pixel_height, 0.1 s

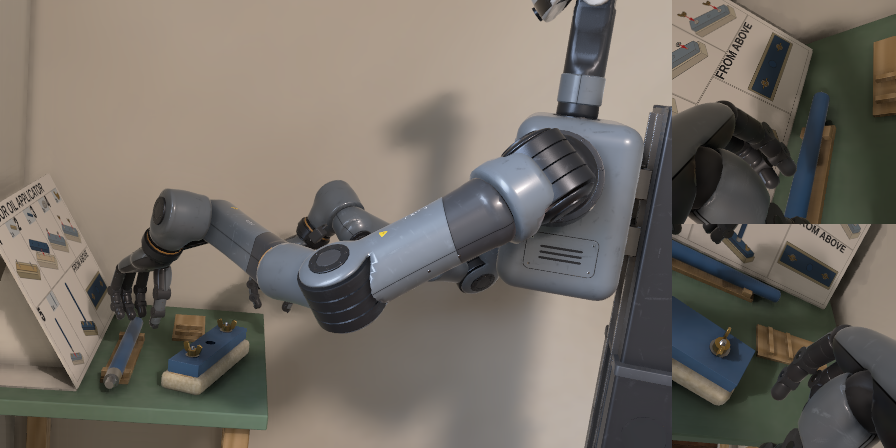R -68 431 1400, 2 100 -2, -95 3 32, 22, tips 17 20 123, 26 73 125, 6 44 75, -13 40 67. L -271 436 1267, 2 100 0, 71 -1 -70, 35, tips 17 -21 124, 26 -73 124, 6 -73 124, -15 -74 121. Base. Camera 527, 2 19 98, 99 -11 0

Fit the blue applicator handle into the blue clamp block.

R275300097501504499501t500500500i500500500m500500500r500500500 L138315083499465501501t500501500i500499500m500500500r500500500 B500500500
